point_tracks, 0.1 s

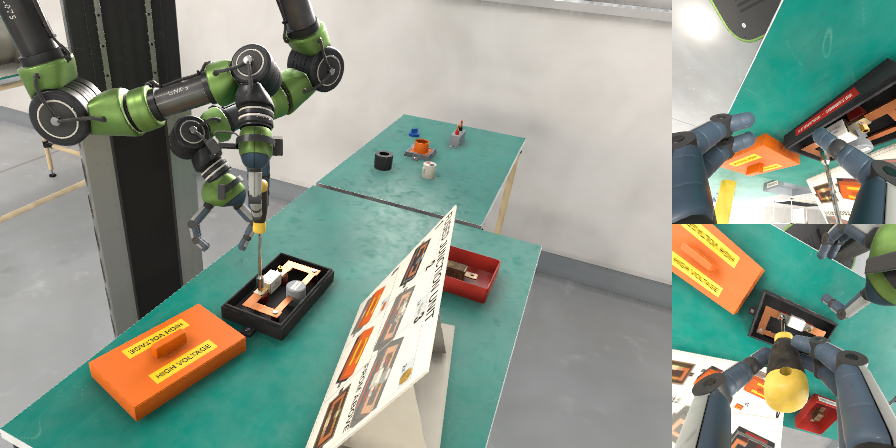R -143 -33 975, -5 87 50, -6 -50 86, 22, tips 0 -21 144, 12 16 146, -12 20 146. L -235 48 1119, -3 100 10, 100 2 9, 59, tips 0 39 137, 12 -38 138, -12 -37 138. Base. Camera 685, 6 -87 -49
0: (255.0, 142.8, 0.915)
1: (256.0, 210.2, 0.957)
2: (257.4, 199.4, 0.993)
3: (0.000, -0.021, 0.144)
4: (0.012, 0.016, 0.146)
5: (-0.012, 0.020, 0.146)
10: (222.8, 188.5, 1.108)
11: (241.7, 246.2, 1.123)
12: (203.2, 245.7, 1.116)
13: (0.000, 0.039, 0.137)
14: (0.012, -0.038, 0.138)
15: (-0.012, -0.037, 0.138)
base: (0.000, 0.000, 0.000)

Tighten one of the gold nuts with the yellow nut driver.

0: (255.8, 139.8, 0.913)
1: (256.1, 205.7, 0.960)
2: (257.8, 198.8, 0.984)
3: (0.000, 0.005, 0.132)
4: (0.012, -0.006, 0.136)
5: (-0.012, -0.002, 0.136)
10: (223.1, 188.6, 1.108)
11: (241.9, 246.3, 1.123)
12: (203.4, 245.8, 1.116)
15: (-0.012, -0.038, 0.138)
